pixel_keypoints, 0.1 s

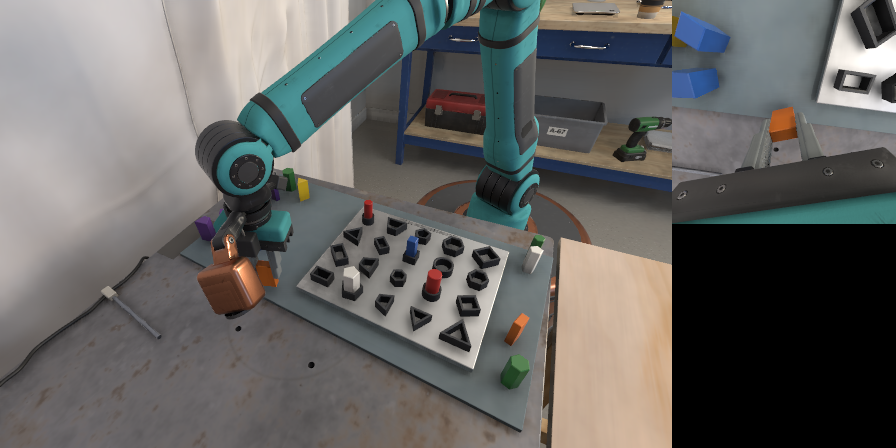R -124 80 601, 5 75 65, 98 8 -17, 28. Camera 1244, -6 -75 -65

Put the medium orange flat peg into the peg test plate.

R415448433425534439436536446
